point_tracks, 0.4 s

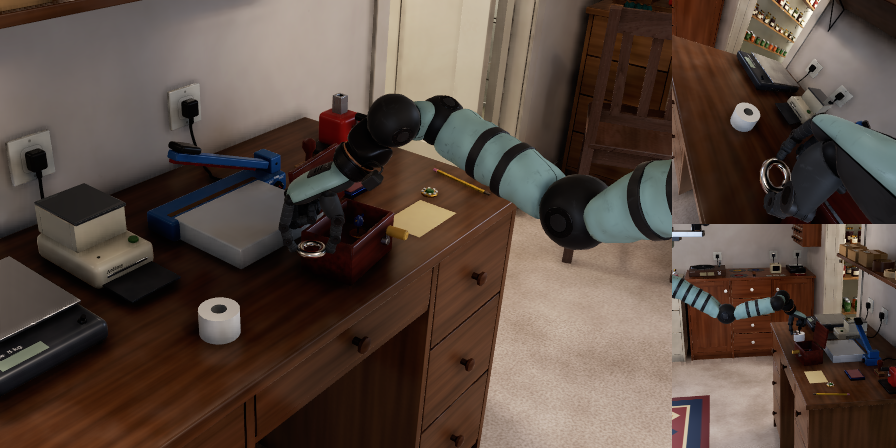R -43 30 1241, -5 88 48, -99 -10 7, 29, tips 15 13 124, 22 69 125, 5 45 63, -12 43 56, -28 40 51. Base. Camera 1486, 3 -88 -48
0: (310.0, 171.5, 1.184)
1: (322.9, 243.8, 1.240)
2: (291.3, 240.6, 1.243)
3: (0.015, 0.013, 0.124)
4: (0.022, 0.069, 0.125)
5: (0.005, 0.045, 0.063)
6: (-0.012, 0.043, 0.056)
7: (-0.028, 0.040, 0.051)
base: (0.000, 0.000, 0.000)

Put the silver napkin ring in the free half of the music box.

0: (310.0, 171.6, 1.184)
1: (318.1, 243.4, 1.240)
2: (296.0, 241.1, 1.242)
3: (0.017, 0.025, 0.123)
4: (0.021, 0.057, 0.122)
6: (-0.012, 0.043, 0.055)
7: (-0.027, 0.040, 0.051)
base: (0.022, -0.103, 0.073)
